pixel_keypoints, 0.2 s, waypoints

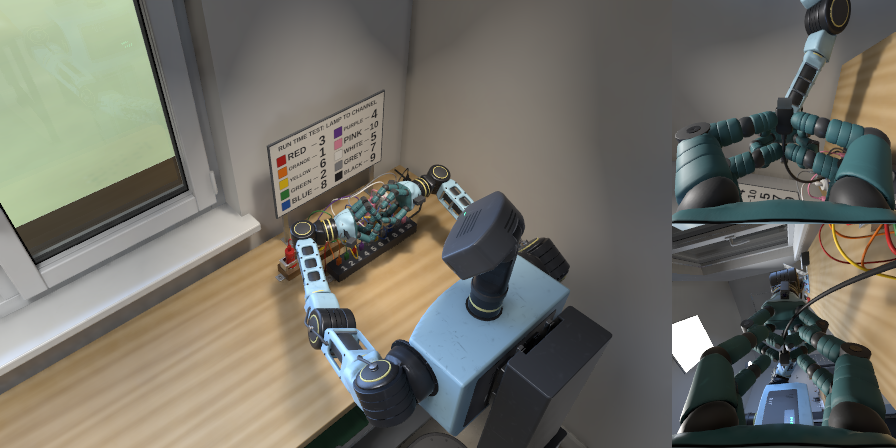R 122 -39 1536, -78 42 -46, 9 81 58, 31, tips 19 -23 131, 19 24 131, -19 23 131, -19 -23 131. L 125 -21 1511, 95 -25 17, 11 81 58, 10, tips 19 13 108, 19 -13 108, -19 -8 109, -19 8 108. Base. Camera 1294, -2 -71 -70

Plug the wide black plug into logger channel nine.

R569456494537470494538493494t500499500i500500500 L503503500545492498544482502t500497498i500504497m500506496r500494496 B500500500
